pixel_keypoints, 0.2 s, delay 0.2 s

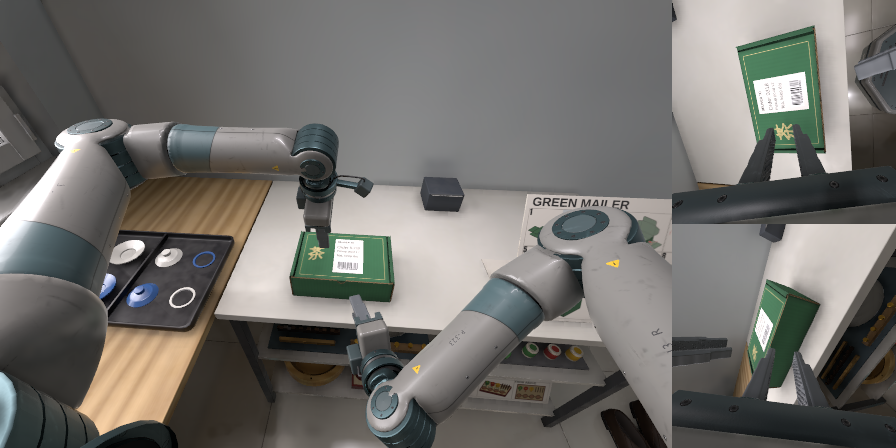R 46 184 613, -14 -26 95, 17 94 29, 30. L -26 29 670, 3 56 83, -8 83 -55, 30. Base. Head 20 41. Camera 629, 0 -75 -66

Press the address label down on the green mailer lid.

R539686472521613477525643478 L454445476460509479463483480 B500500500
